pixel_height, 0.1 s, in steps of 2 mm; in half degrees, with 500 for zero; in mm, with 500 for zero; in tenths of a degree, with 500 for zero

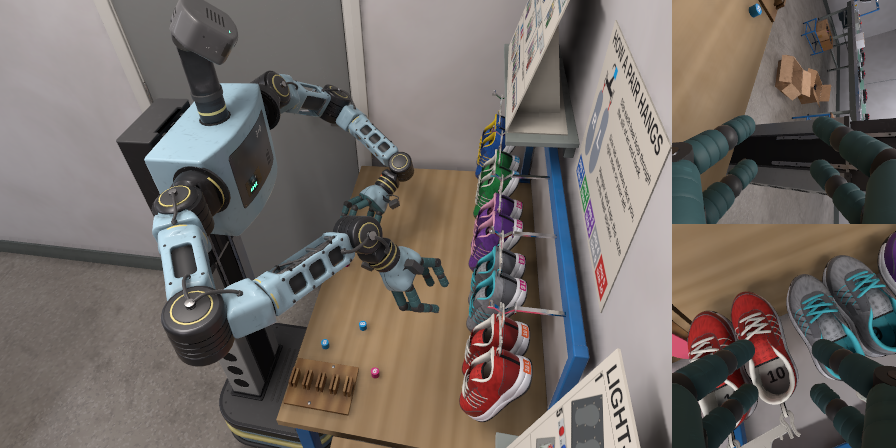R 101 766 607, 59 80 -2, 45 -31 84, 39, tips 19 -28 131, 19 27 131, -19 28 131, -19 -28 131. L -59 912 974, -68 42 -60, -50 -86 -4, 39, tips 18 28 131, 19 -28 131, -19 -28 131, -19 28 131. Base. Camera 1835, -8 67 73, 99 12 0

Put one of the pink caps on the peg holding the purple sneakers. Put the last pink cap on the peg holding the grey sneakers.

R421301520525526498500i500500500m500500500r500500500 L350229457487509485499i500500500m500500500r500500500 B500500500
